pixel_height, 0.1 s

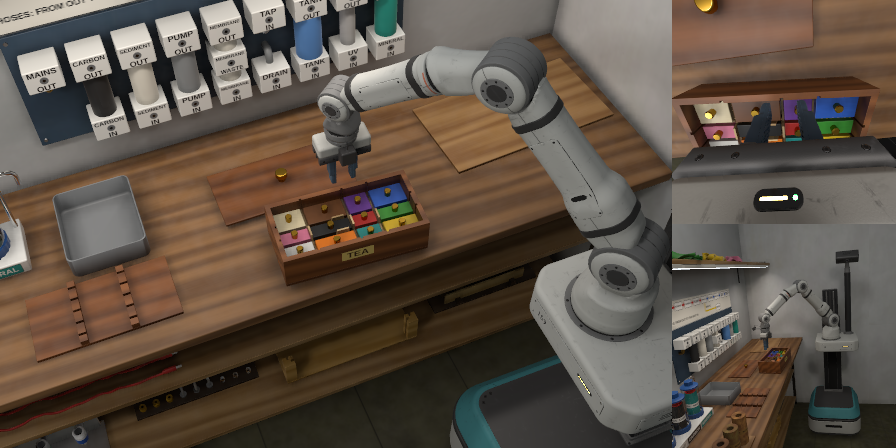R -28 1328 1194, -1 100 4, 94 0 34, 32. Base. Camera 1463, -2 78 62, 100 3 0

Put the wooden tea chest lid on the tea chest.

R317162134503499501505 B500500500
